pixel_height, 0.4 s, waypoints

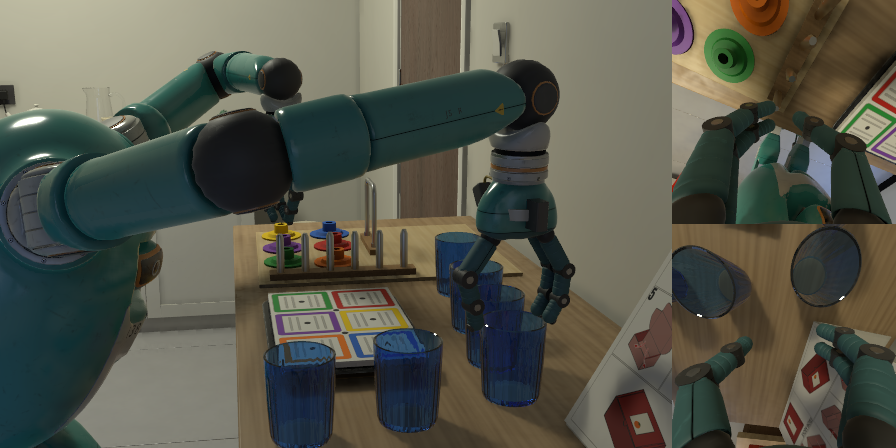R 187 297 851, -1 100 3, 93 0 37, 70, tips 0 -44 145, 12 43 146, -12 43 146. L -96 307 1416, 0 100 -1, 52 -1 -86, 18, tips 0 18 146, 12 -17 147, -12 -17 147. Base. Camera 436, 0 22 97, 100 1 0

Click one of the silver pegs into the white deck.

R510311139500500500499t500500500i500500500m500500501 L280218118501498499501t500500500i500500500m500500500 B500500500
